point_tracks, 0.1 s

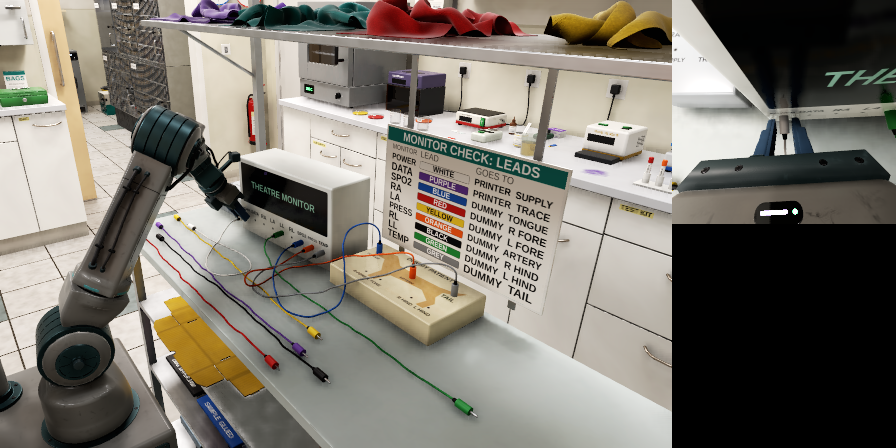R -258 -26 1356, 38 58 72, 73 29 -62, 22. Base. Camera 1437, 1 -92 -40
0: (215.6, 185.7, 1.269)
1: (235.6, 211.5, 1.369)
2: (244.9, 215.7, 1.343)
base: (0.000, 0.000, 0.000)

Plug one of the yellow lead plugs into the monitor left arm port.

0: (213.7, 180.6, 1.253)
1: (231.1, 206.9, 1.355)
2: (241.9, 210.4, 1.333)
